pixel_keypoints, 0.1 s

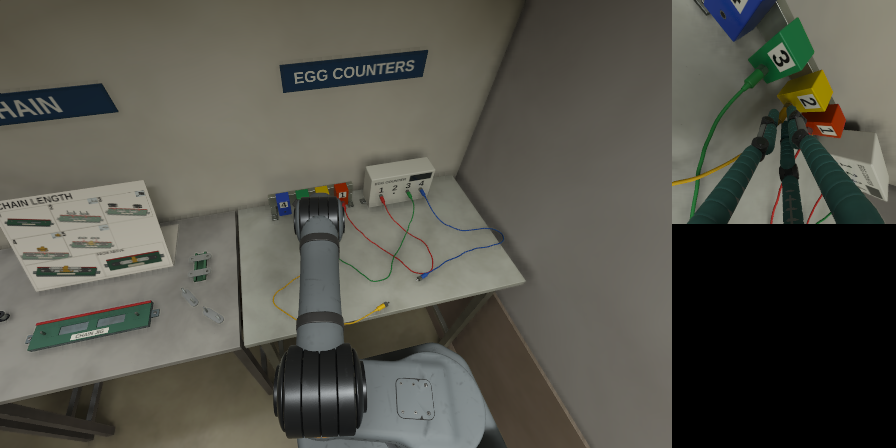R -42 -49 1120, -1 -16 99, -29 -94 -16, 16. Base. Camera 911, 0 -63 -77

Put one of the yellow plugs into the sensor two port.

R486479508487476506486468508 B500500500
